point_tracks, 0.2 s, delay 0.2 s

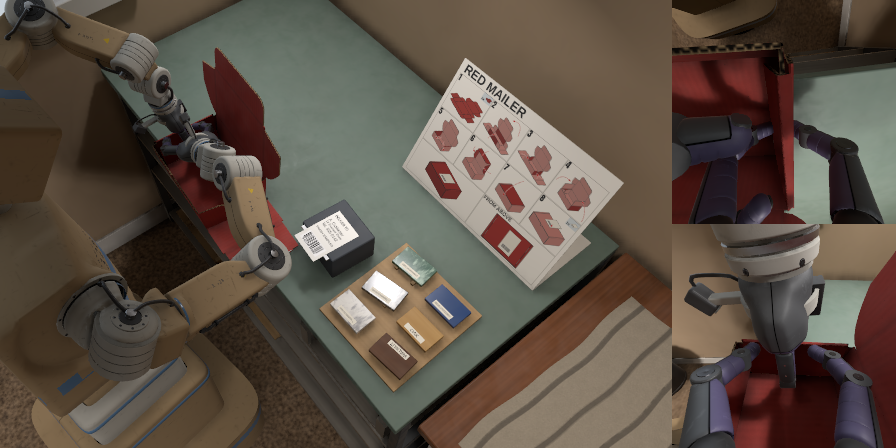R -356 -207 1470, -50 -36 79, 82 -48 30, 56, tips 0 -36 146, 0 36 147. L -360 -198 1540, 13 44 89, -56 -71 43, 14, tips 0 12 143, 0 -18 144. Base. Camera 1985, 0 -53 -84
0: (198.2, 147.0, 1.375)
1: (166.3, 140.6, 1.458)
2: (195.6, 126.1, 1.481)
3: (0.000, -0.036, 0.146)
4: (0.000, 0.036, 0.147)
10: (168.5, 111.6, 1.433)
11: (183.3, 136.7, 1.547)
12: (189.6, 145.8, 1.533)
13: (0.000, 0.012, 0.143)
14: (0.000, -0.018, 0.144)
base: (0.000, 0.000, 0.000)

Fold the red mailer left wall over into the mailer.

0: (198.4, 147.1, 1.375)
1: (166.5, 140.7, 1.458)
2: (195.8, 126.3, 1.481)
10: (171.2, 116.4, 1.439)
11: (186.1, 141.7, 1.551)
12: (189.9, 147.3, 1.543)
13: (0.000, 0.001, 0.139)
14: (0.000, 0.001, 0.137)
